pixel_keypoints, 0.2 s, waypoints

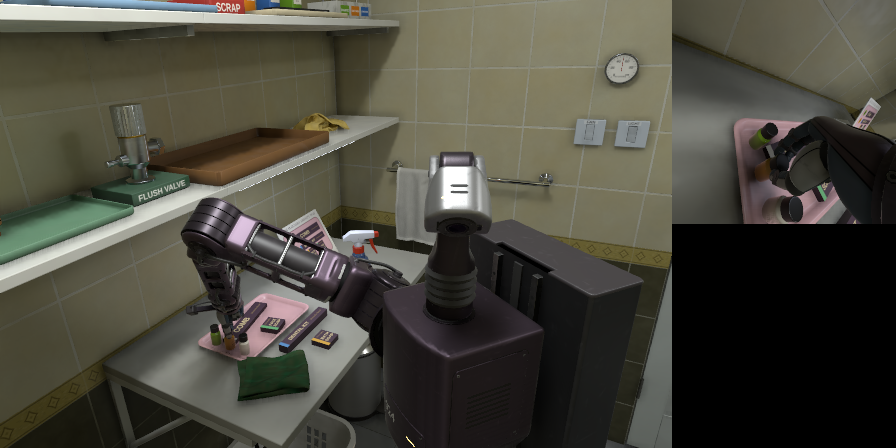R -271 270 1147, 5 93 37, -24 -35 90, 15, tips 12 26 104, 20 53 105, 5 54 105, -9 36 47, -18 35 43. Base. Camera 1564, -4 -93 -37

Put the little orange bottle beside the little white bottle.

R385597500392662506392655494t501503500i499498500m500498500r500500500l500500500 B500500500
